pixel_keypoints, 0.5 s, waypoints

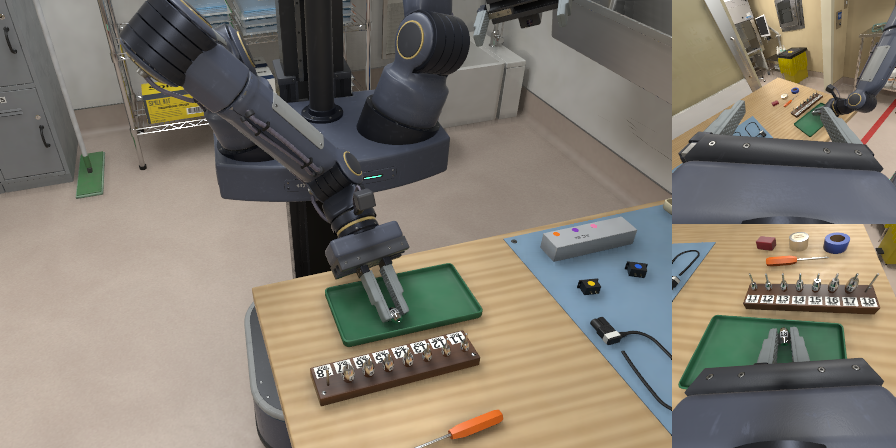R 82 123 846, 38 88 -28, -90 28 -34, 17. L 271 -292 872, -30 72 -62, -86 8 51, 110. Camera 625, -2 -80 -60

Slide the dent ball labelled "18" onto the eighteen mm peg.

R528475428563594450541603467 L689150500
